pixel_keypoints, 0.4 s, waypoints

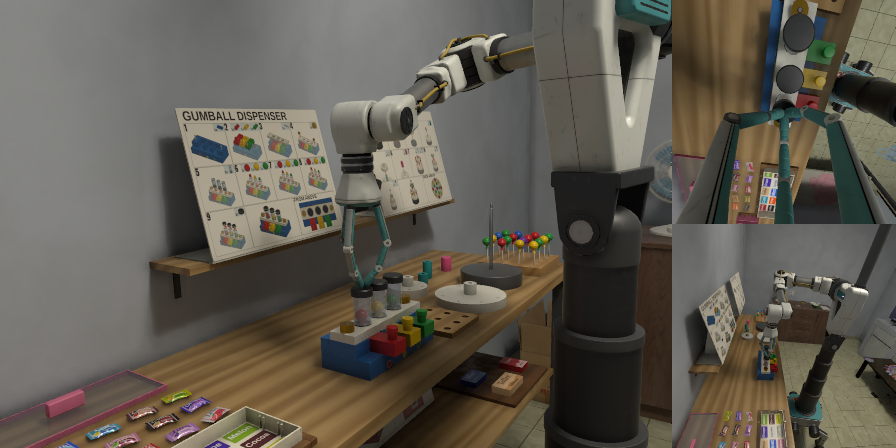R 47 106 1047, 4 99 16, 54 11 -83, 0, tips 0 -6 200, 6 3 201, -5 3 201. Base. Camera 1235, -4 -99 -16

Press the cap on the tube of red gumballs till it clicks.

R522501503521594502527597502t500511496i487493494m514491494 B500500500
